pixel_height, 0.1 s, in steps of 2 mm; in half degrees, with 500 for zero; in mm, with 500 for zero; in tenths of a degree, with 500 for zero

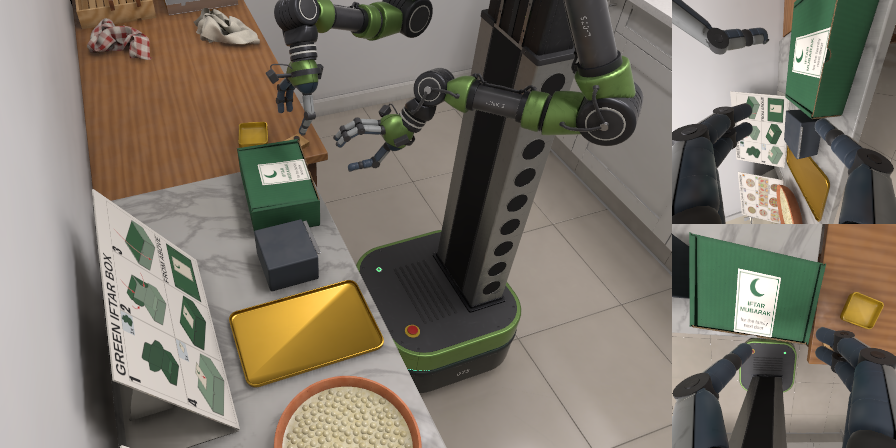R -95 821 1149, -21 98 -3, -49 -8 87, 70, tips 0 -44 145, 12 43 147, -12 43 147. L 30 841 1043, -91 34 -22, 34 94 8, 69, tips 0 44 146, 12 -43 146, -12 -43 146. Base. Camera 1837, 0 72 70, 100 0 0

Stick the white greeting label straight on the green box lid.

done
